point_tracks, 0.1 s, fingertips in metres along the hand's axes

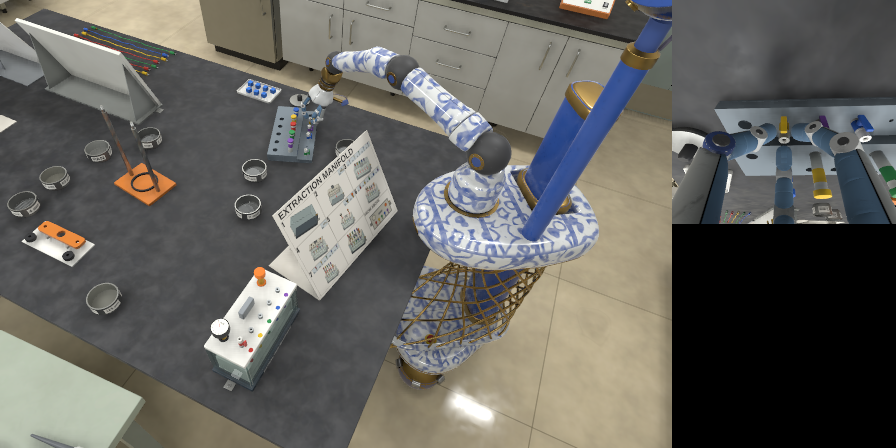R -92 -406 1704, -37 56 74, -54 52 -66, 19, tips 0 -18 147, 15 9 147, -15 9 146. Base. Camera 1924, 4 -63 -78
0: (321.8, 91.7, 1.615)
1: (313.6, 114.3, 1.717)
2: (307.7, 118.0, 1.691)
3 thumb: (0.000, -0.018, 0.147)
4 index: (0.015, 0.009, 0.147)
5 middle: (-0.015, 0.009, 0.146)
base: (0.000, 0.000, 0.000)

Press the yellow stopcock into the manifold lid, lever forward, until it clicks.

0: (321.2, 93.2, 1.620)
1: (313.0, 115.6, 1.722)
2: (307.1, 119.3, 1.696)
5 middle: (-0.015, 0.008, 0.146)
